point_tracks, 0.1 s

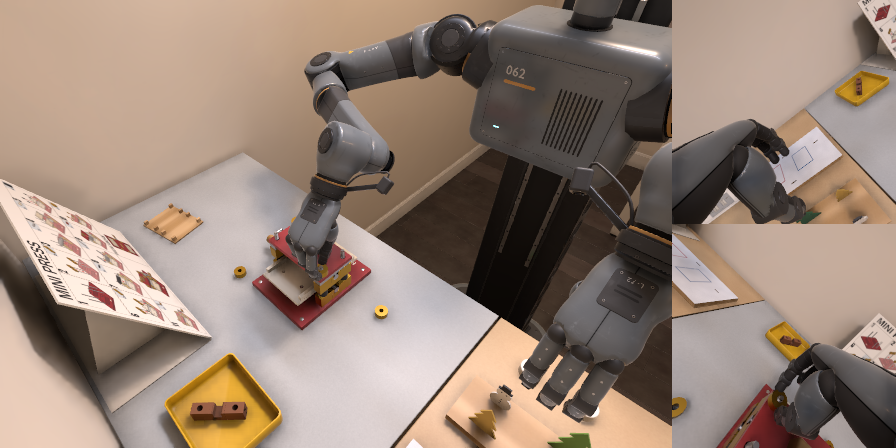R -31 78 728, 3 74 68, -58 56 -59, 6, tips 11 30 122, 25 61 124, 6 44 64, -13 42 57. L 239 149 433, 3 73 69, 71 -50 50, 58, tips 17 -9 124, 27 -84 125, 6 -84 125, -16 -84 121. Base. Camera 666, -3 -73 -68
0: (313.8, 217.0, 0.647)
1: (322.3, 261.6, 0.735)
2: (313.7, 270.5, 0.720)
3: (0.011, 0.030, 0.122)
4: (0.025, 0.061, 0.124)
5: (0.006, 0.044, 0.064)
6: (-0.013, 0.042, 0.057)
10: (603.2, 292.6, 0.351)
11: (569.9, 336.7, 0.453)
12: (538.9, 385.0, 0.413)
13: (0.017, -0.009, 0.124)
14: (0.027, -0.084, 0.125)
15: (0.006, -0.084, 0.125)
16: (-0.016, -0.084, 0.121)
base: (0.000, 0.000, 0.000)

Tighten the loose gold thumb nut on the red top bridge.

0: (314.1, 215.9, 0.647)
1: (322.6, 262.3, 0.733)
2: (313.8, 267.6, 0.724)
3: (0.023, 0.059, 0.111)
4: (0.023, 0.033, 0.110)
5: (0.006, 0.045, 0.064)
10: (602.1, 292.0, 0.351)
11: (569.1, 336.4, 0.453)
12: (538.1, 384.5, 0.414)
13: (0.017, -0.009, 0.123)
15: (0.006, -0.083, 0.125)
base: (0.000, 0.000, -0.001)
